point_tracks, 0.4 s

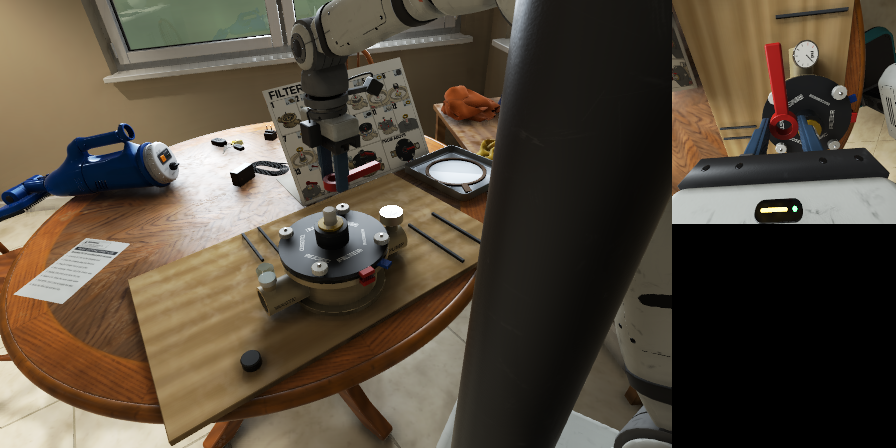R -3 -80 691, 9 81 57, 53 45 -72, 39. Base. Camera 529, -10 -81 -57
0: (326.6, 112.1, 0.622)
1: (325.1, 172.2, 0.712)
2: (342.6, 184.2, 0.670)
base: (0.000, 0.000, 0.000)

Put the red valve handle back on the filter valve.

0: (318.2, 125.3, 0.573)
1: (319.4, 189.4, 0.659)
2: (334.2, 200.8, 0.625)
